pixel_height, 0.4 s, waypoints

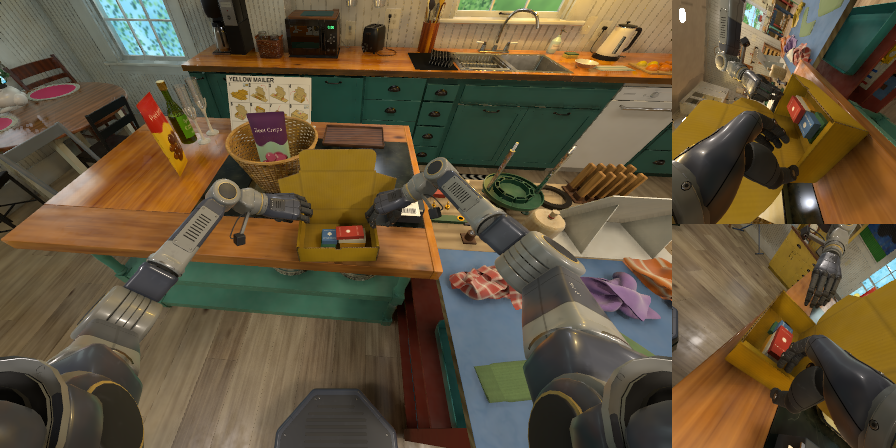R 146 586 505, -8 99 9, -100 -8 -3, 31, tips 15 23 124, 23 69 124, 6 69 124, -10 40 66, -21 39 60. L -119 558 497, 20 87 46, -98 19 9, 37, tips 16 -21 125, 21 -72 125, 4 -73 126, -13 -73 121, -27 -75 109. Base. Head 0 49. Camera 677, 0 76 65, 100 0 0

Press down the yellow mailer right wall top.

R380225078500500497504t500500500i500504502m500504504r500500500l500501500 L297218119500500500501t500501500i500500500r500500501l500499500 B500500500 E500500
